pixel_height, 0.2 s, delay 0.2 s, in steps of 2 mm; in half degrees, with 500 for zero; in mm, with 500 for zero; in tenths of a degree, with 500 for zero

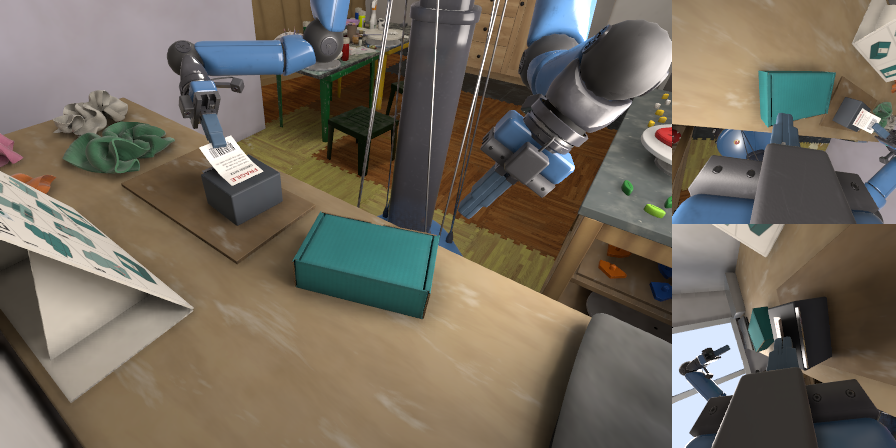R -240 383 718, 40 52 -75, -38 84 37, 0. L 186 314 419, -48 87 6, -79 -47 40, 0. Base. Camera 1286, 1 64 77, 100 -1 0

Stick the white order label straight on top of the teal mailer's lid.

R216122477500500500499 L468204486485528505501 B500500500
